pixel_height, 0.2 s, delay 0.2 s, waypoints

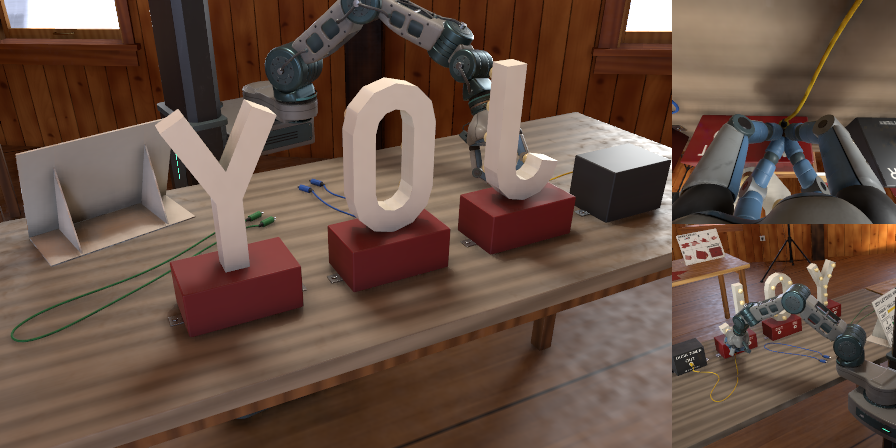R 344 539 1176, 26 81 -52, 88 -42 -21, 6, tips 0 -16 155, 15 0 155, 0 9 157, -8 0 157. Base. Camera 599, -1 47 88, 100 3 0

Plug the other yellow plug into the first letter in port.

R509183060500500500494t500509495i485500491m500479486r521500486 B500500500
